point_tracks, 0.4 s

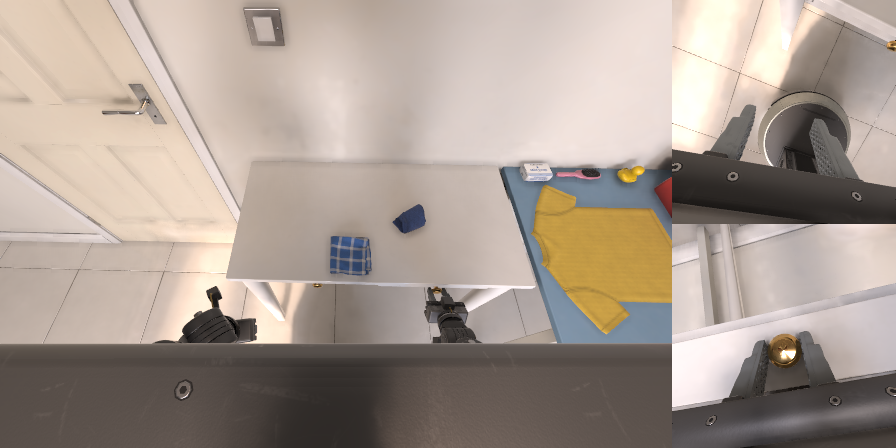R 329 222 960, 4 -42 91, -100 -4 2, 34. L -239 266 729, -5 31 95, 99 -10 9, 59. Base. Head 0 60. Camera 1626, 0 -50 -87
0: (447.1, 317.2, 0.851)
1: (444.2, 291.4, 0.959)
2: (427.4, 290.7, 0.960)
10: (224.1, 332.0, 0.616)
11: (255.0, 328.1, 0.733)
12: (222.4, 332.3, 0.726)
base: (0.000, 0.000, 0.000)
head: (0.000, 1.046)

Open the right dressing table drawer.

0: (447.1, 319.9, 0.847)
1: (438.8, 293.6, 0.955)
2: (432.5, 293.3, 0.956)
10: (223.7, 332.5, 0.615)
11: (254.7, 328.5, 0.732)
12: (222.1, 332.7, 0.725)
